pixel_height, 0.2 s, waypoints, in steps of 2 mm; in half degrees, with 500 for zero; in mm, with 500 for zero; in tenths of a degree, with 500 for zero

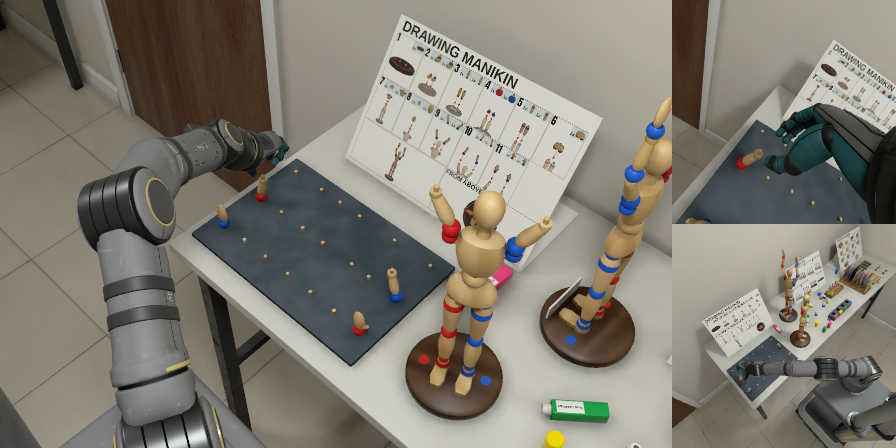R -136 959 970, -12 96 26, 74 -9 67, 29, tips 13 19 104, 20 60 105, 5 60 105. Base. Camera 1885, -1 76 65, 100 1 0

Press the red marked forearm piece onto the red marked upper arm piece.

R261171450500502500501t500500500i500500501m500500500 B500500500
